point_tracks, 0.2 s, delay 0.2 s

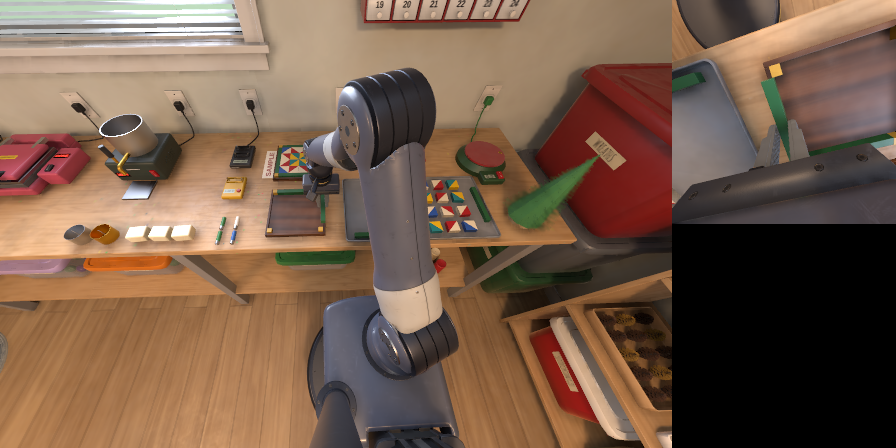R -46 -72 778, 0 53 85, -100 3 -2, 15. Base. Camera 687, 0 -54 -84
0: (320.0, 177.9, 0.676)
1: (326.9, 202.0, 0.778)
2: (316.8, 202.3, 0.777)
base: (0.000, 0.000, 0.000)

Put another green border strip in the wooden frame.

0: (280.1, 179.5, 0.673)
1: (291.6, 203.5, 0.775)
2: (282.3, 203.7, 0.774)
